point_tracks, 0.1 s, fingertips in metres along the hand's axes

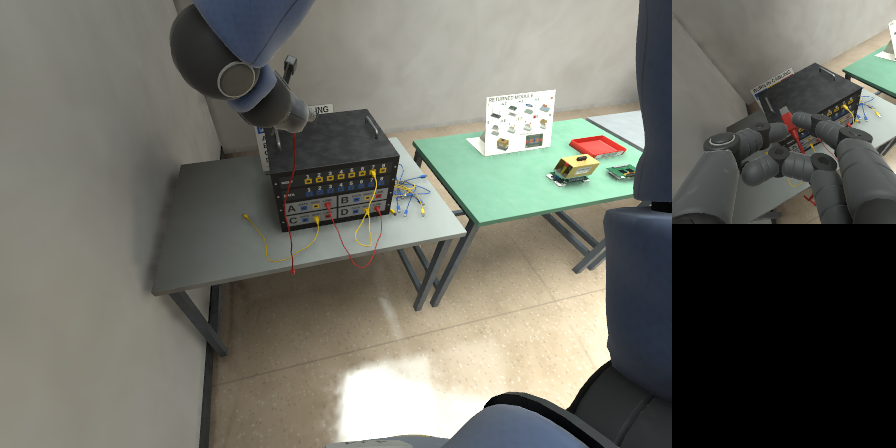R -108 -249 649, -3 -29 96, 91 39 14, 0, tips 0 -6 169, 15 19 176, -15 -25 119. Base. Head -14 46. Camera 1742, 0 -69 -72
0: (278.6, 107.6, 0.534)
1: (282.9, 110.7, 0.647)
2: (291.2, 114.6, 0.650)
3 thumb: (0.000, -0.006, 0.169)
4 index: (0.015, 0.019, 0.176)
5 middle: (-0.015, -0.025, 0.119)
base: (0.000, 0.000, 0.000)
head: (-0.240, 0.806)

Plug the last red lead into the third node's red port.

0: (278.6, 107.5, 0.534)
1: (283.0, 110.7, 0.648)
2: (291.2, 114.6, 0.651)
3 thumb: (0.000, 0.008, 0.160)
4 index: (0.015, -0.001, 0.168)
head: (-0.238, 0.806)
